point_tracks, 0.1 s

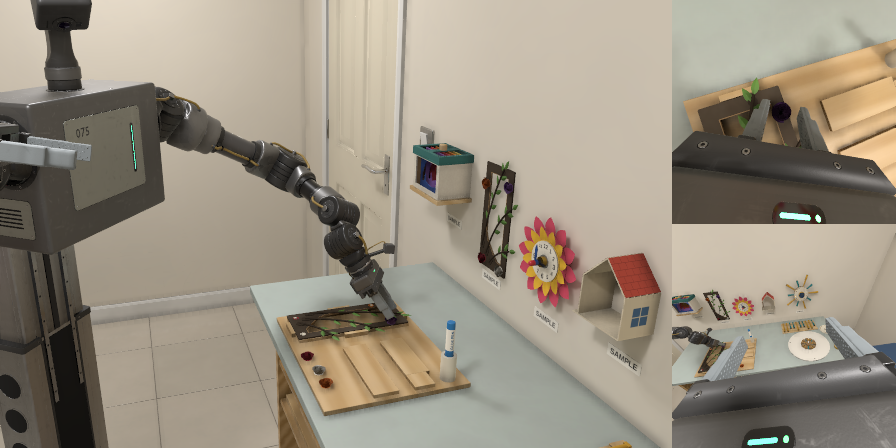R -309 -81 733, 96 11 26, 24 17 -96, 110. L 134 213 1552, 56 82 15, -21 32 -92, 40. Base. Camera 770, 0 -94 -33
0: (-41.0, 139.2, 0.702)
1: (81.0, 150.9, 0.795)
2: (62.5, 158.3, 0.671)
10: (362.3, 269.6, 1.534)
11: (387.1, 313.6, 1.525)
12: (390.3, 303.0, 1.580)
base: (0.000, 0.000, 0.000)

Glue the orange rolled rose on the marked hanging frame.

0: (-41.5, 139.4, 0.702)
1: (80.6, 151.0, 0.795)
2: (62.0, 158.5, 0.671)
10: (356.0, 269.0, 1.503)
11: (380.7, 314.4, 1.493)
12: (384.7, 303.5, 1.548)
